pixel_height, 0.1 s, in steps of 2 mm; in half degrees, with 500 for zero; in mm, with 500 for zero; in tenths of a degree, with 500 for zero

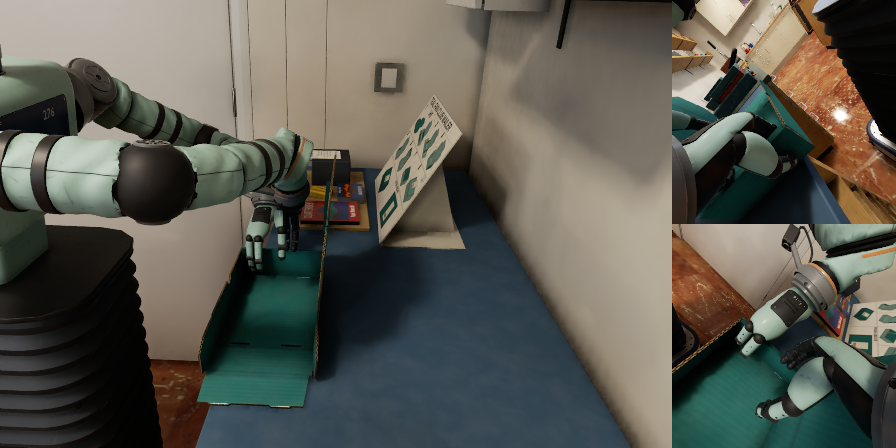R -82 440 829, -3 96 -27, 8 27 96, 60, tips 13 2 104, 17 75 105, 3 76 105. L -143 498 873, -1 100 -7, 5 7 100, 5, tips 13 -34 103, 18 -51 105, 3 -51 104. Base. Camera 1382, 1 42 91, 100 -2 0

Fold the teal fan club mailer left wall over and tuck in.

R285255465500500500502t500500500i500502500m500501500 L256263442500500500496t500489496i500506498m500507497 B500500500
